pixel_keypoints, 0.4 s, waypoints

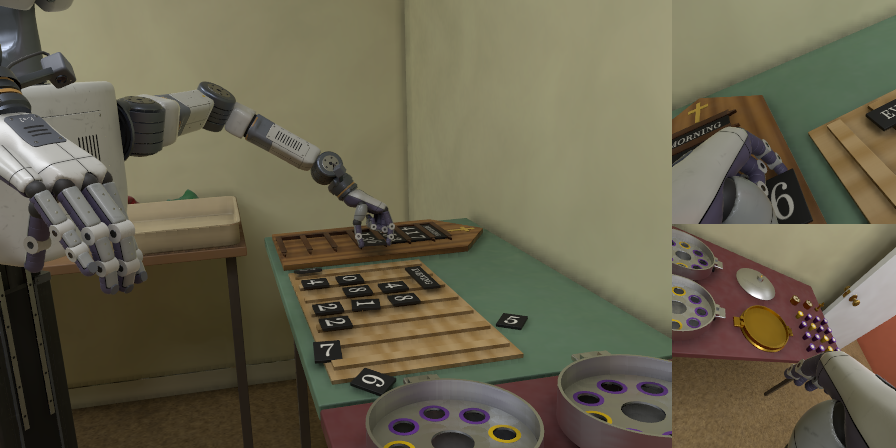R -225 37 569, 5 97 25, 90 6 -43, 96, tips 15 -12 123, 21 106 124, 4 106 125, -13 107 122, -28 104 102. L 99 43 1603, 9 99 -10, -99 8 -12, 35, tips 15 -11 124, 15 -78 125, 6 -44 65, -10 -42 57, -22 -42 52. Base. Camera 488, -5 -97 -25

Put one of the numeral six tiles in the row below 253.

R225358500 L534461505533533506547531506t500492500i501508499m500500500r499499500l500500500 B500500500
